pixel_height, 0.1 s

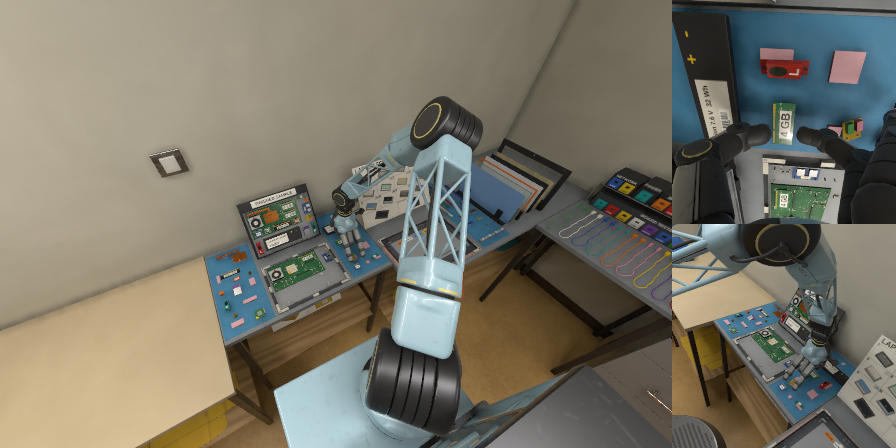R 31 906 768, -3 100 4, 48 5 -88, 31, tips 0 -28 158, 30 125 157, 0 26 160, -30 125 157. Base. Camera 934, 0 72 69, 100 0 0

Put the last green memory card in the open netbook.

R342238026500500500499t500499500i500499501m500500500r500499500
